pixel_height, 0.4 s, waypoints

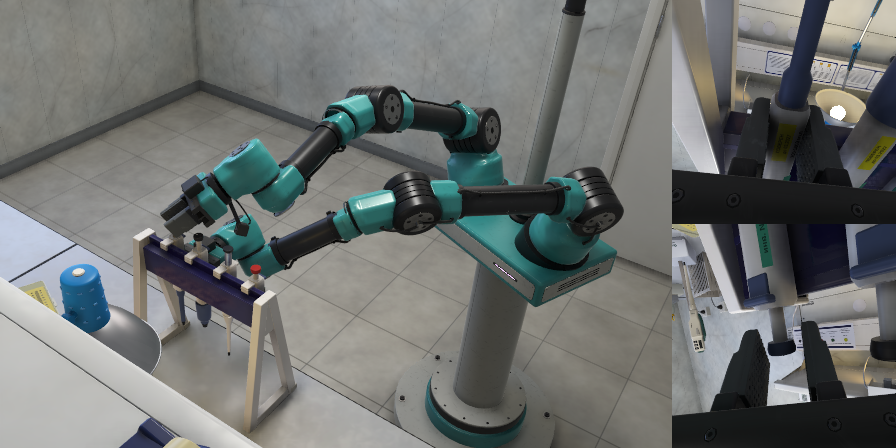R -283 779 1107, -79 53 -32, 37 0 -93, 29. L -281 917 1108, -57 0 -82, 82 0 -57, 24. Camera 1118, 2 57 82, 100 -4 0

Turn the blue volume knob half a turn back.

R172221339501445500500 L179276201500500500476
